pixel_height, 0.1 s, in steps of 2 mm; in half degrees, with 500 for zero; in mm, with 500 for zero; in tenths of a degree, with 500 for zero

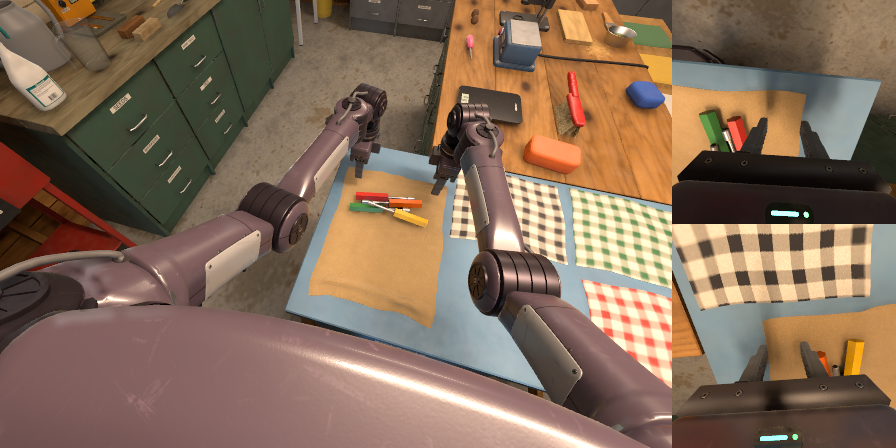R 279 591 486, 0 100 0, -28 0 -96, 46. L 72 593 548, 0 100 0, 28 0 96, 46. Base. Camera 1517, 0 86 51, 100 0 0

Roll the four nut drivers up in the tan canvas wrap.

R433184457500500500496 L362169456500500500497 B500500500
